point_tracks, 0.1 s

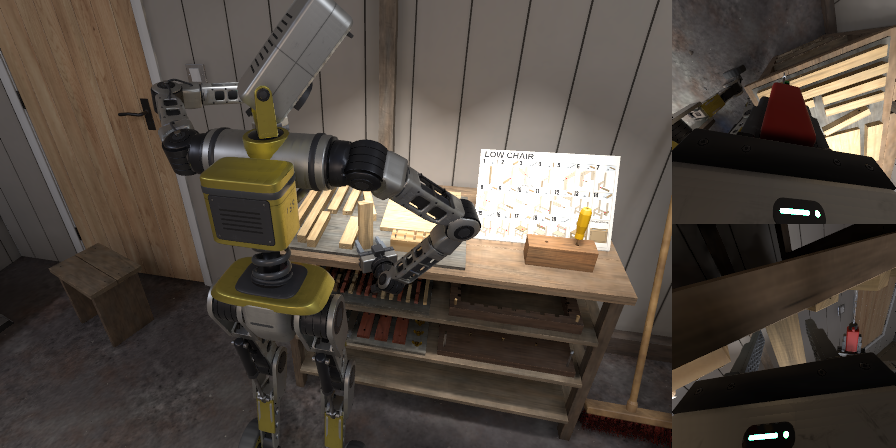R 103 61 1428, -26 -51 82, -96 18 -20, 58. L -206 -235 1477, 6 85 52, 76 -38 53, 42. Base. Camera 1620, -4 -85 -53
0: (379.6, 263.3, 1.330)
1: (378.2, 239.4, 1.436)
2: (355.3, 243.9, 1.420)
10: (268.7, 118.2, 1.415)
11: (281.2, 150.4, 1.493)
12: (265.9, 155.8, 1.460)
base: (0.000, 0.000, 0.000)

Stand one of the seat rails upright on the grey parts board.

0: (385.3, 267.7, 1.303)
1: (381.8, 243.2, 1.410)
2: (358.9, 248.6, 1.392)
10: (268.7, 117.9, 1.414)
11: (279.9, 150.6, 1.490)
12: (267.1, 155.1, 1.462)
